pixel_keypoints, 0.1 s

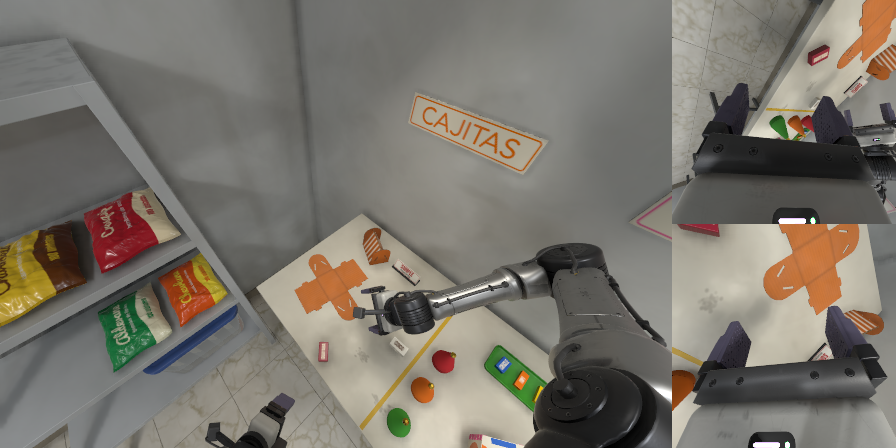R 105 248 699, -43 26 87, -19 -96 20, 94. L -131 450 548, 25 20 95, 32 -94 12, 79. Base. Camera 861, 0 -65 -76

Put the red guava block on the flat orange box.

R562627501 L411846502 B505500465
